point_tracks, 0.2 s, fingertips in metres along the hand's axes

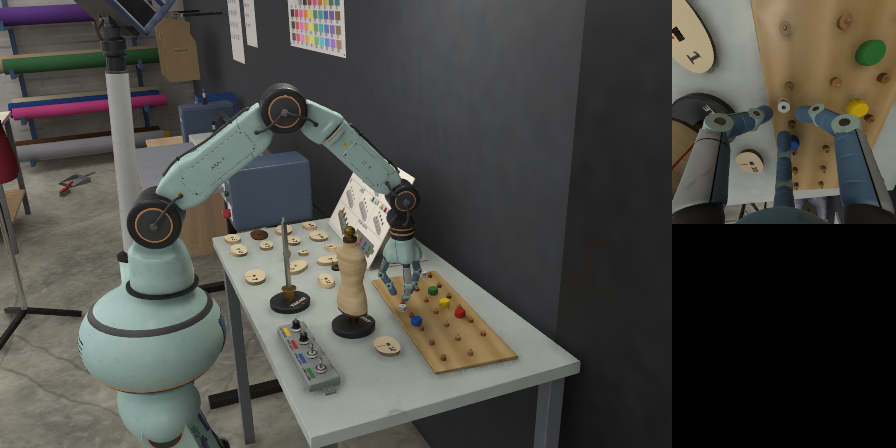R 168 169 1557, 5 94 35, 93 9 -36, 30, tips 0 -23 146, 20 12 146, -20 12 147. Base. Camera 782, -5 -93 -35
0: (401.3, 246.4, 1.515)
1: (392.1, 289.2, 1.566)
2: (411.5, 291.7, 1.548)
3 thumb: (0.000, -0.023, 0.146)
4 index: (0.020, 0.012, 0.146)
5 middle: (-0.020, 0.012, 0.147)
base: (0.000, 0.000, 0.000)

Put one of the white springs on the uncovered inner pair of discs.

0: (401.4, 249.8, 1.518)
1: (392.2, 292.3, 1.570)
2: (411.5, 295.1, 1.551)
